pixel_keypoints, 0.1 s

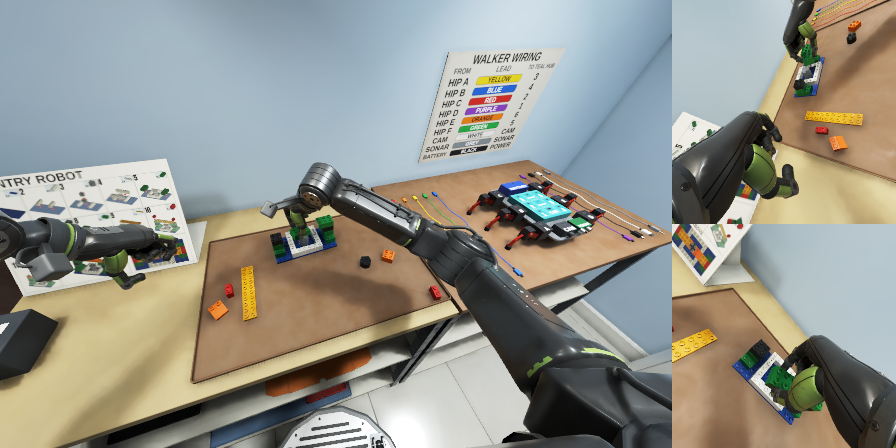R -106 17 612, -1 73 68, -59 -55 59, 15, tips 15 26 124, 15 66 125, 7 45 62, -10 42 56, -22 42 51. L -366 94 457, 0 73 69, -45 61 -65, 23, tips 16 -20 107, 17 -74 108, 6 -43 75, -10 -40 66, -21 -39 59. Base. Camera 547, 0 -73 -68

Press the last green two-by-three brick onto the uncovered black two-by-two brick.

R435452519445508525443501512t502522493i503479493m500500500r499500501l500500500 L282504500310581495332554504t500501499i500500500m500500500r500499499l500500500 B500500500
